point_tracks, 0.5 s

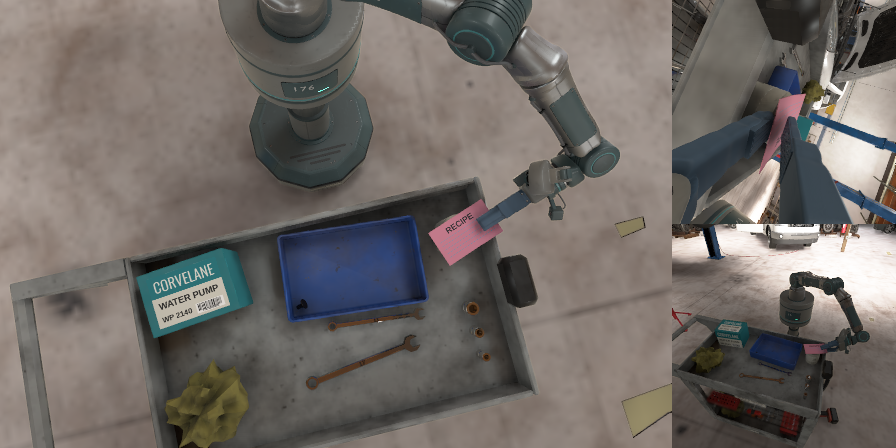R 329 -4 949, -77 56 30, -31 8 -95, 14. Camera 1953, 0 -12 -99
0: (533.2, 189.5, 0.913)
1: (483.6, 220.6, 0.965)
2: (483.9, 221.7, 0.933)

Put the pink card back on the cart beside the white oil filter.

0: (532.7, 189.7, 0.913)
1: (483.2, 220.7, 0.970)
2: (483.4, 222.2, 0.929)
